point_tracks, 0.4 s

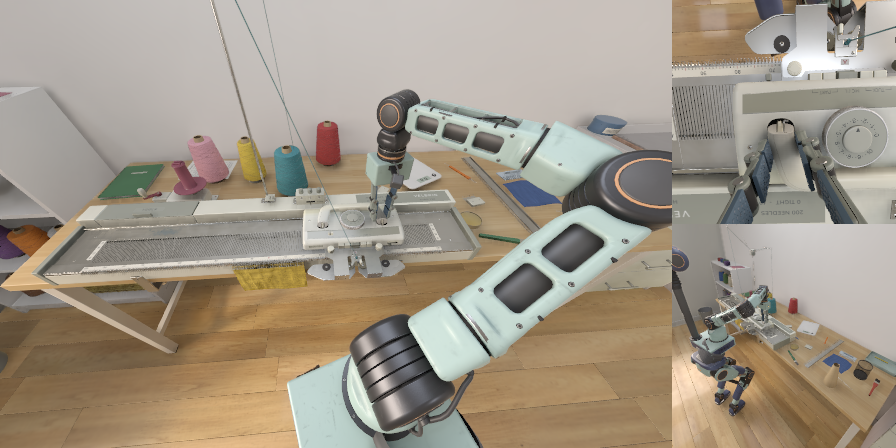R 130 -35 655, 1 69 72, -96 22 -19, 30. Base. Camera 525, 0 -69 -72
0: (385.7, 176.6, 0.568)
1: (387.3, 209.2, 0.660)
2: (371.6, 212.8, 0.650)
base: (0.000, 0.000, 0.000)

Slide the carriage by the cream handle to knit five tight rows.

0: (347.1, 178.2, 0.563)
1: (351.7, 211.3, 0.654)
2: (340.1, 213.9, 0.647)
base: (0.000, 0.000, 0.001)
